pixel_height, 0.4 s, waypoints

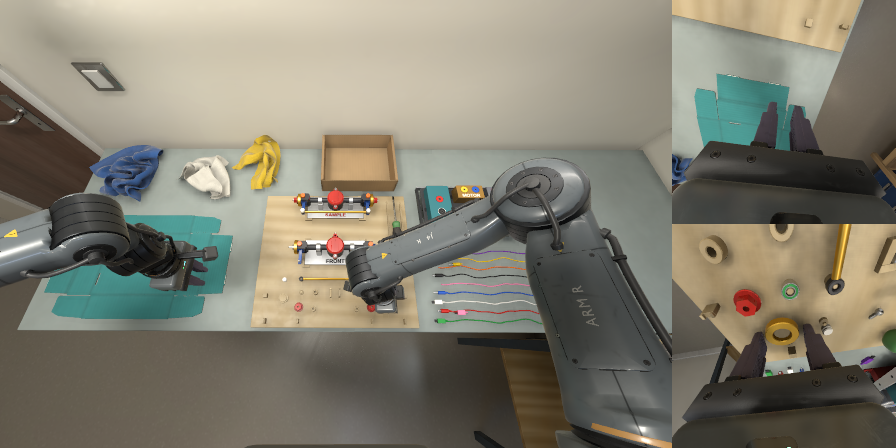R 159 742 95, 34 94 0, 0 0 100, 53. L -332 597 129, 0 100 0, 0 0 -100, 21. Base. Head 0 66. Camera 768, 0 91 41, 100 0 0

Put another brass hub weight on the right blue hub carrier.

R390297027500500500478 B500500500
